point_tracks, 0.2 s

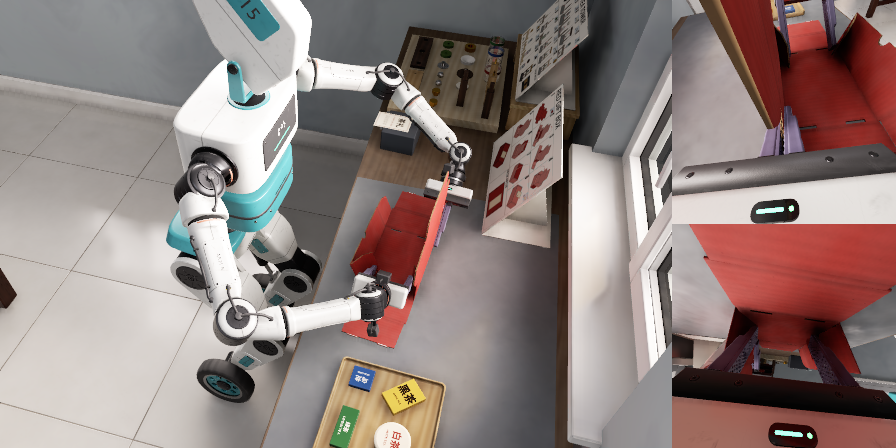R 145 136 1599, 27 -17 95, -94 -26 22, 88. L 273 49 1696, -30 95 -8, -94 -27 22, 3. Base. Camera 1298, 2 -68 -74
0: (381.1, 287.1, 1.485)
1: (410.1, 280.4, 1.587)
2: (370.7, 268.9, 1.611)
10: (445.0, 200.0, 1.706)
11: (428.9, 239.6, 1.698)
12: (436.8, 241.9, 1.693)
base: (0.000, 0.000, 0.000)

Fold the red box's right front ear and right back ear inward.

0: (382.9, 283.8, 1.492)
1: (411.7, 277.4, 1.593)
2: (372.4, 266.0, 1.617)
10: (444.2, 201.6, 1.711)
11: (428.7, 241.3, 1.704)
12: (435.7, 243.3, 1.699)
